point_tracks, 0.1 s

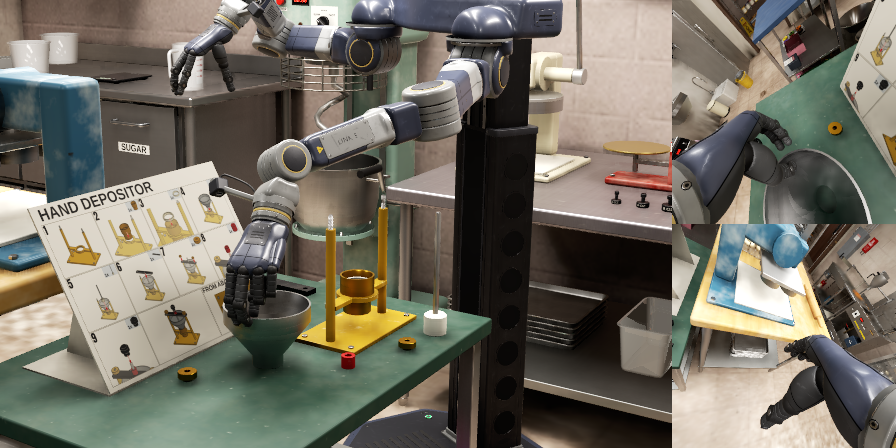R -283 -295 2223, -1 97 26, -89 11 -43, 96, tips 15 -12 123, 21 106 124, 4 106 125, -13 107 122, -28 104 102. L -132 134 1544, 0 97 26, 33 -25 91, 24, tips 15 -27 125, 24 -66 125, 6 -66 125, -10 -40 66, -22 -39 60. Base. Camera 1419, 0 -97 -26
0: (202.7, 30.7, 2.192)
1: (229.4, 85.5, 2.248)
2: (178.6, 88.4, 2.198)
3: (0.015, -0.012, 0.123)
4: (0.021, 0.106, 0.124)
5: (0.004, 0.106, 0.125)
6: (-0.013, 0.107, 0.122)
7: (-0.028, 0.104, 0.102)
10: (245.3, 235.2, 1.513)
11: (252.9, 307.3, 1.564)
12: (240.9, 316.7, 1.524)
13: (0.015, -0.027, 0.125)
14: (0.024, -0.066, 0.125)
15: (0.006, -0.066, 0.125)
16: (-0.010, -0.040, 0.066)
17: (-0.022, -0.039, 0.060)
base: (0.000, 0.000, 0.000)

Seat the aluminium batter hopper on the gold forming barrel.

0: (202.7, 30.8, 2.192)
1: (229.4, 85.5, 2.248)
2: (178.6, 88.4, 2.198)
10: (245.8, 242.5, 1.515)
11: (253.3, 314.3, 1.567)
12: (241.4, 323.9, 1.527)
13: (0.015, -0.028, 0.124)
17: (-0.021, -0.039, 0.060)
